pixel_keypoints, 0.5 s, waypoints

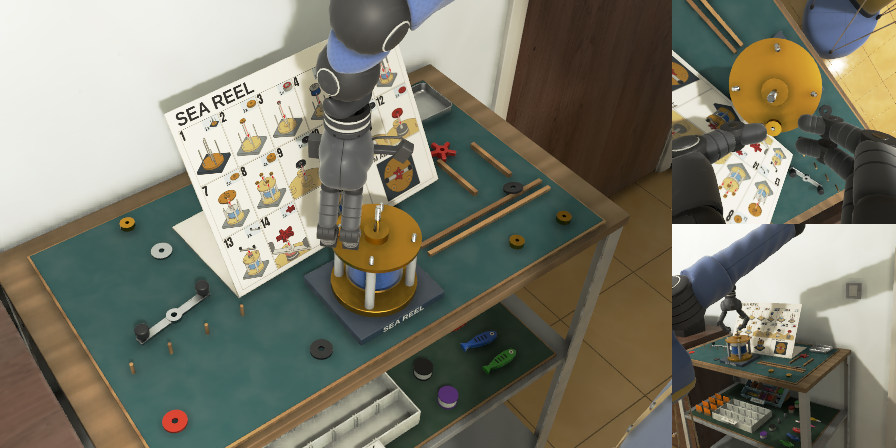R 13 -1 1216, 0 69 72, -16 71 -69, 35, tips 0 -32 158, 15 25 160, -15 25 160. Base. Camera 1039, 1 -69 -72

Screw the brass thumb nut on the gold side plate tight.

R503406523501483518503515525t500507500i500497500m500496500 B500500500
